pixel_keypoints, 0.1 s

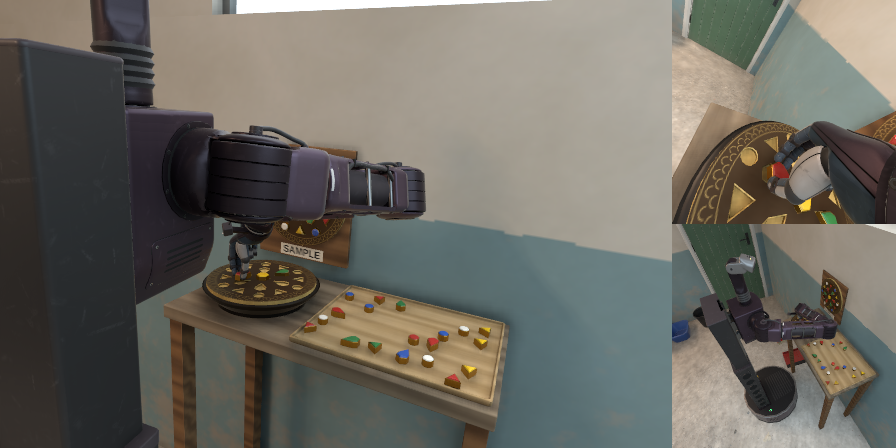R -213 109 921, -7 97 25, -57 -24 79, 17, tips 13 24 104, 20 54 105, 5 54 106, -8 34 48, -18 34 44. Base. Camera 422, 7 -97 -25

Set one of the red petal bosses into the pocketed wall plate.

R404494502405574508402570495t501512497i499495498m500493498r500500501l500500500 B500500500
